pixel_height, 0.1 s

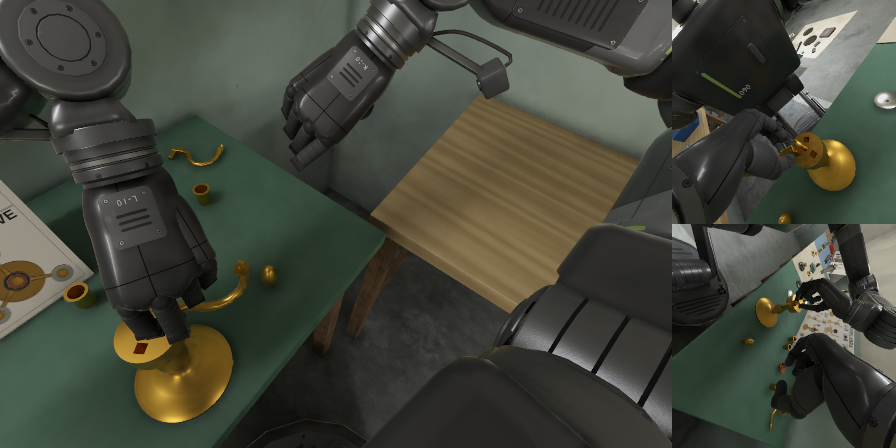R 2 277 327, -26 91 33, -59 12 -80, 13, tips 17 28 106, 17 67 107, 7 43 74, -10 40 66, -21 39 60. L -133 320 127, -2 100 -3, -49 2 87, 7, tips 16 -35 124, 24 -57 125, 6 -57 125, -10 -43 56, -22 -42 51. Base. Head -39 45. Camera 499, 8 79 61, 100 -10 0

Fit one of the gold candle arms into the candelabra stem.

R315150222500500500501t500500500i500500500m500500500r500500500l500500500 L165312176500500500493t502478491i497511496m499511494r500500500l500500500 B500500500
